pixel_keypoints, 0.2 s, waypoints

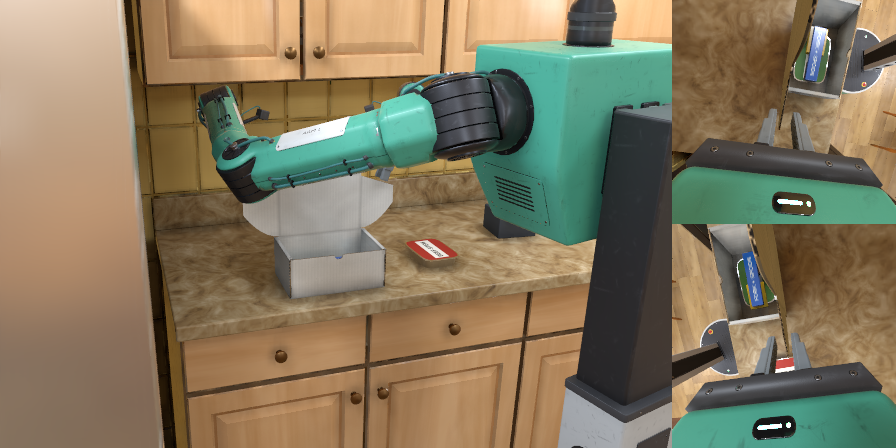R 119 -127 1733, -33 92 21, -32 -32 89, 22. L -203 -96 1632, 32 85 42, 31 33 -89, 22. Base. Camera 710, 1 -94 -34

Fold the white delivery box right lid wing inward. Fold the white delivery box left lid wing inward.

R558375502544445503538438503 L402389508422459508419452508 B500500500
